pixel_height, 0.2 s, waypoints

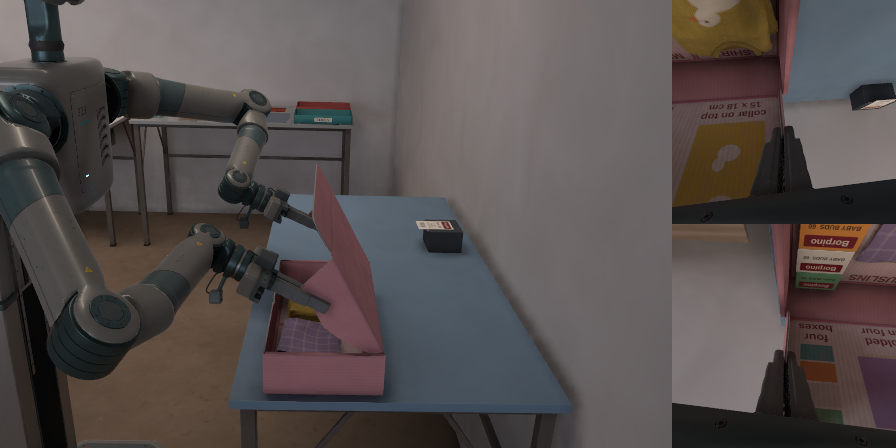R -11 553 1045, 90 44 -4, 7 -5 100, 3. L -17 555 1478, 89 44 7, -10 5 99, 3. Base. Camera 752, 1 34 94, 100 -3 0

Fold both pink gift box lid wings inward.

R317310184500501490501 L319232183501499489501 B500500500
